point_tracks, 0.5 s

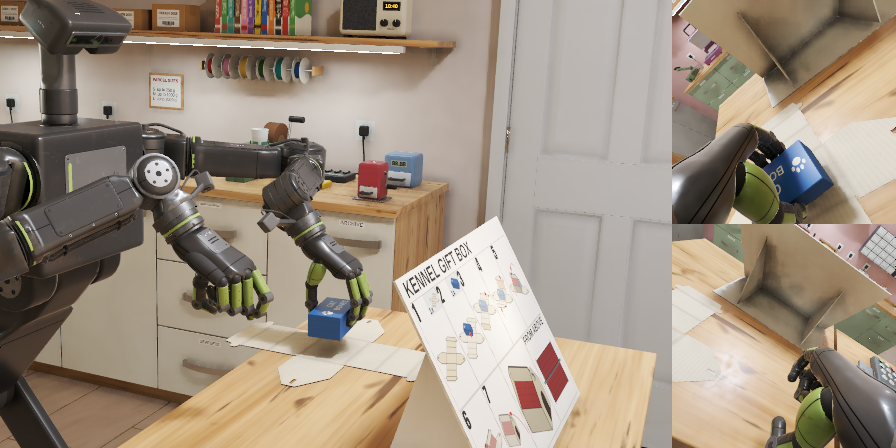R -147 134 1211, 2 94 33, 91 12 -40, 29, tips 16 17 107, 16 77 107, 6 44 75, -10 40 66, -22 39 60. L -2 156 1459, -3 98 21, -92 -11 38, 53, tips 15 -8 124, 21 -76 125, 4 -75 125, -12 -74 121, -27 -73 109. Base. Camera 529, 3 -98 -22
0: (225.6, 238.3, 1.171)
1: (216.0, 315.3, 1.221)
2: (246.0, 321.0, 1.201)
3: (0.016, 0.017, 0.107)
4: (0.016, 0.077, 0.107)
5: (0.006, 0.044, 0.075)
6: (-0.010, 0.040, 0.066)
7: (-0.022, 0.039, 0.060)
10: (336.1, 246.2, 1.434)
11: (314.6, 311.6, 1.473)
12: (353.8, 318.1, 1.445)
13: (0.015, -0.008, 0.124)
14: (0.021, -0.076, 0.125)
15: (0.004, -0.075, 0.125)
16: (-0.012, -0.074, 0.121)
17: (-0.027, -0.073, 0.109)
base: (0.000, 0.000, 0.000)

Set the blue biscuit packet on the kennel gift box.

0: (226.6, 239.1, 1.170)
1: (217.0, 316.1, 1.220)
2: (247.1, 321.8, 1.200)
3: (0.016, 0.016, 0.107)
6: (-0.010, 0.040, 0.067)
7: (-0.021, 0.040, 0.060)
10: (337.2, 248.2, 1.434)
11: (319.5, 314.1, 1.471)
12: (350.5, 319.4, 1.448)
13: (0.015, -0.027, 0.122)
14: (0.021, -0.066, 0.123)
15: (0.004, -0.069, 0.123)
16: (-0.012, -0.071, 0.121)
17: (-0.028, -0.074, 0.109)
